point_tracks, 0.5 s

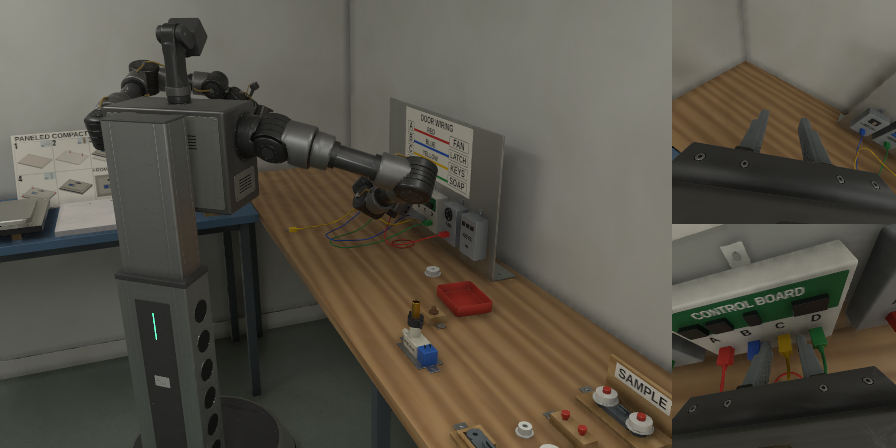R 260 -25 1928, 78 43 45, 33 32 -89, 34. L -217 -378 2253, 66 22 72, 68 25 -69, 42. Base. Camera 1568, -2 -94 -35
0: (388.9, 198.1, 1.874)
1: (413.5, 212.4, 1.952)
2: (421.2, 217.7, 1.904)
10: (251.6, 108.8, 2.167)
11: (281.3, 121.5, 2.232)
12: (271.1, 119.3, 2.275)
base: (0.000, 0.000, 0.000)

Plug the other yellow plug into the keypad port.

0: (383.6, 191.7, 1.863)
1: (406.5, 204.8, 1.950)
2: (416.1, 211.2, 1.897)
10: (251.6, 108.8, 2.166)
11: (281.4, 121.6, 2.231)
12: (271.2, 119.4, 2.274)
